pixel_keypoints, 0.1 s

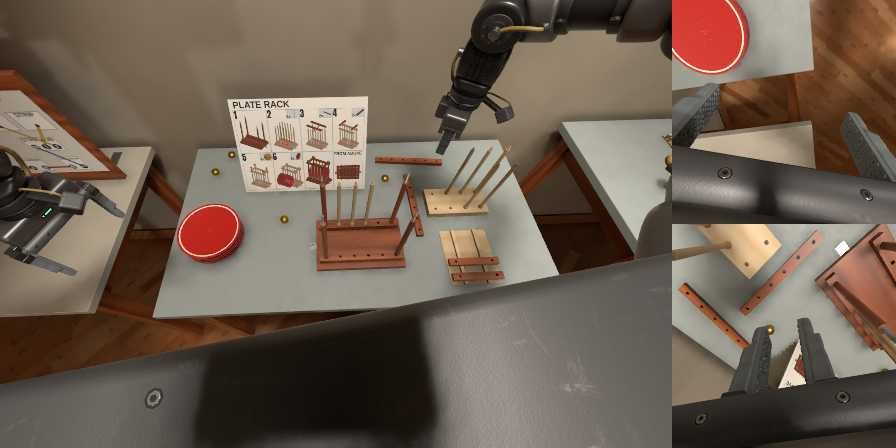R 266 -196 669, 0 48 87, -46 78 -43, 26. L -439 27 487, 0 48 88, -33 83 -45, 110. Base. Head -11 61. Camera 1573, 0 -48 -88

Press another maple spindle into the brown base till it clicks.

R646313532625367527621383528 L190467501 B500500500
